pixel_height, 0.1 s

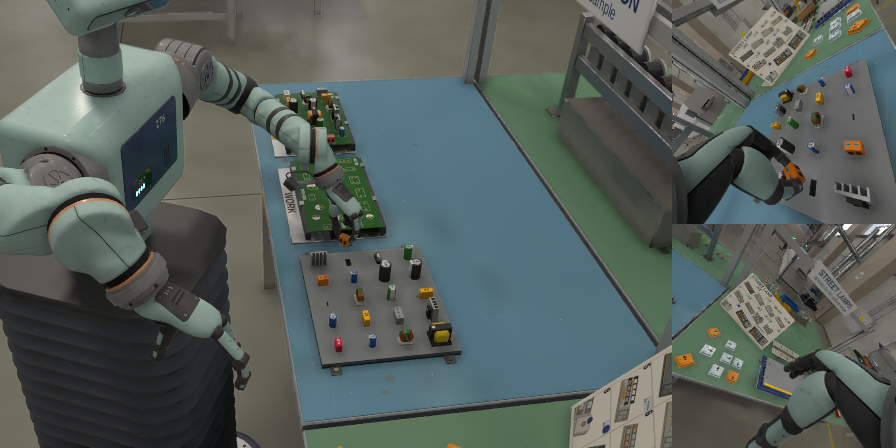R -123 618 562, 0 100 0, 96 0 -27, 81, tips 13 -10 103, 18 89 104, 3 90 105. L 58 961 1245, 0 100 -1, -84 0 54, 9, tips 12 -25 104, 13 -55 105, 6 -37 56. Base. Camera 1040, 2 60 80, 100 -4 0

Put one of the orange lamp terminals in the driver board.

R199363422 L349222078501461499491t500494499i501506499m500500500 B500500500
